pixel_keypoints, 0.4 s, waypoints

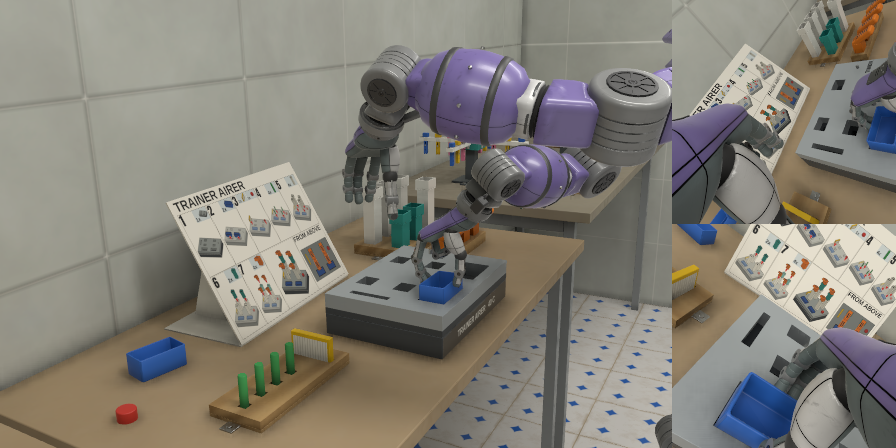R 191 99 1274, 5 97 24, -84 -9 53, 45, tips 15 14 124, 23 74 126, 7 74 125, -10 42 56. L 65 -32 1067, 4 96 27, 30 24 -92, 96, tips 15 12 123, 21 -106 124, 4 -106 125, -13 -107 122. Base. Camera 563, -4 -96 -27

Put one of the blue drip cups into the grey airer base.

R603495499615592505590586499t501519497i499491498m500490497r500500500 L539352500
